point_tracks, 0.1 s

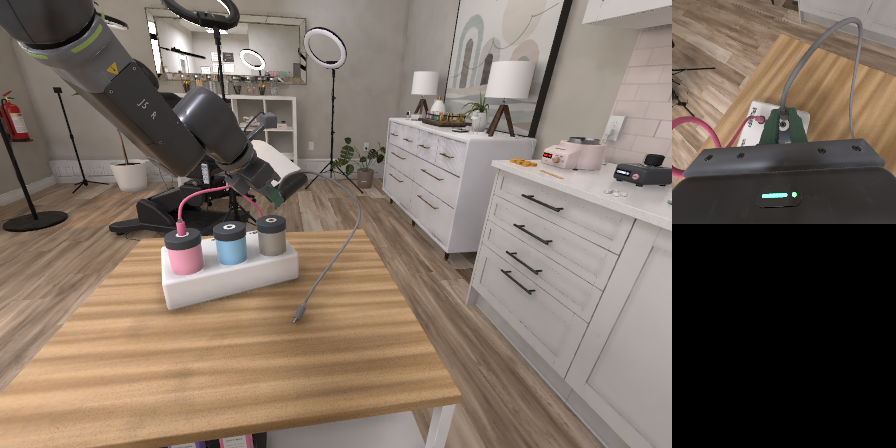R -132 -56 660, 32 48 82, 73 43 -54, 13. Base. Camera 1215, 3 -92 -40
0: (241.1, 161.0, 0.562)
1: (268.5, 194.0, 0.669)
2: (278.1, 199.9, 0.651)
base: (0.000, 0.000, 0.000)

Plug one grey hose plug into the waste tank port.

0: (235.4, 166.4, 0.565)
1: (265.4, 198.3, 0.670)
2: (272.0, 200.9, 0.660)
